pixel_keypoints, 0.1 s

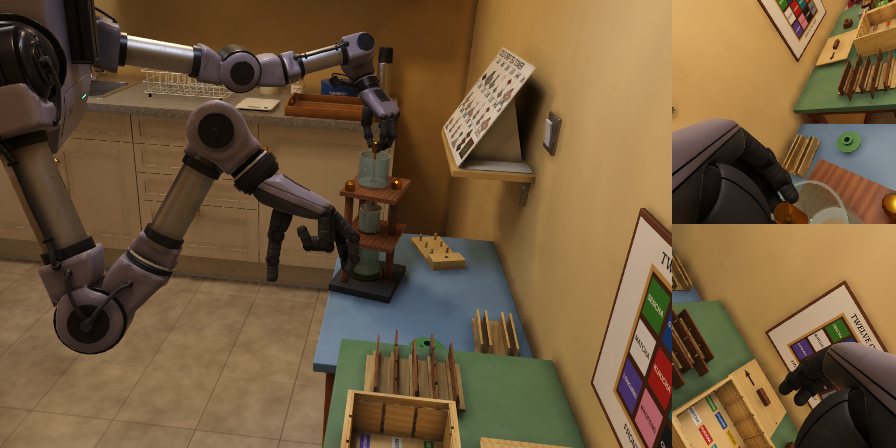R -36 61 793, 8 99 13, 99 -10 14, 90, tips 15 -5 124, 25 99 125, 5 99 125, -11 40 66, -27 38 59. L 101 -201 1450, -5 91 40, -68 -32 66, 18, tips 15 -30 124, 22 -63 125, 5 -63 125, -11 -40 58, -27 -38 53. Base. Camera 792, 5 -91 -40

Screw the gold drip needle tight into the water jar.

R466435500t500501500i500500500m500500500r500500500l500500500 L542309500532378501545383499t500500501i500500500m500499500r500500501l500501501
